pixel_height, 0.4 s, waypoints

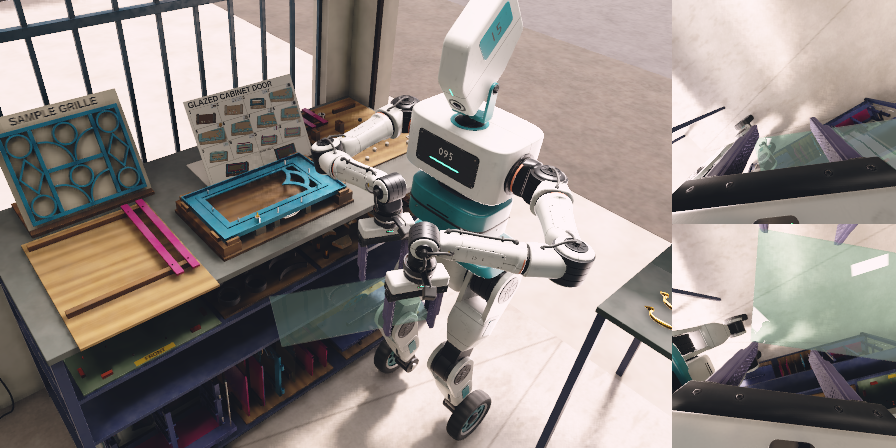R 160 996 1083, 2 100 -2, -97 2 -26, 95. L 210 989 902, 1 100 3, -97 1 -26, 95. Base. Camera 1123, 3 61 79, 100 -4 0

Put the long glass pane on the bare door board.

R384274133493498500501 L405318135506504502499 B516500501
